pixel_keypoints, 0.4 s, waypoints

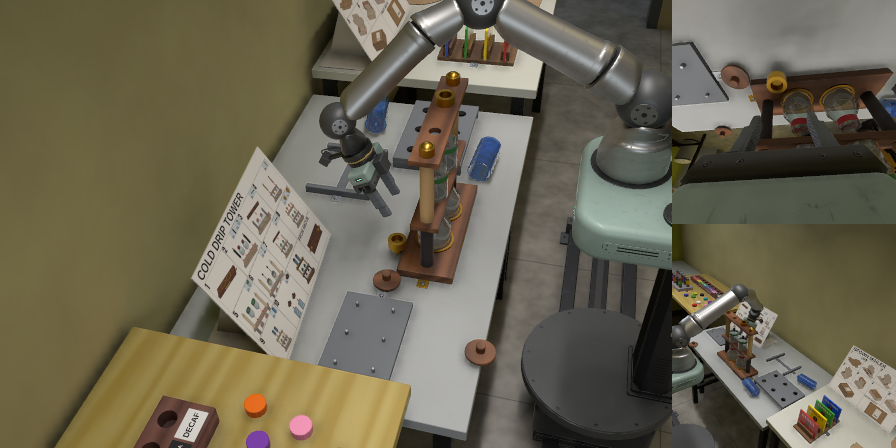R 118 -52 1625, 51 72 47, 30 -66 69, 65. Camera 1217, -8 -74 -67

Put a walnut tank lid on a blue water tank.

R531450526554526524564489523
